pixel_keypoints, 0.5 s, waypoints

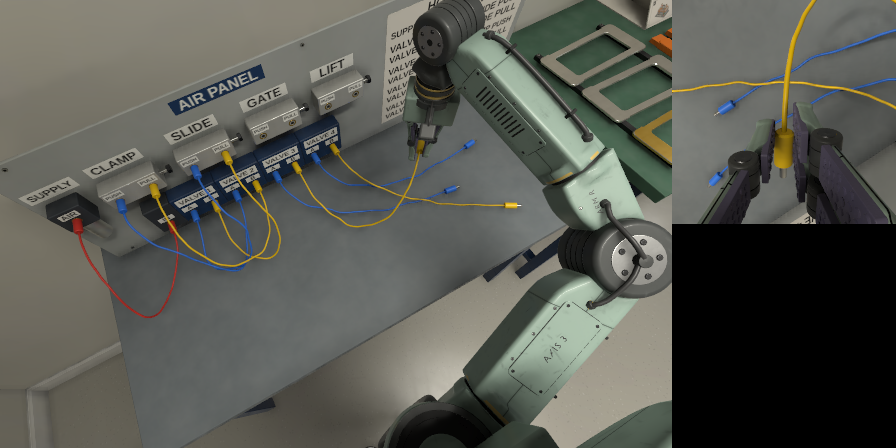R 167 -151 664, 8 43 90, -97 -17 17, 13. Base. Camera 753, -8 -44 -89

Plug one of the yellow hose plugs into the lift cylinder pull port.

R547254512547329518538334506 B500500500
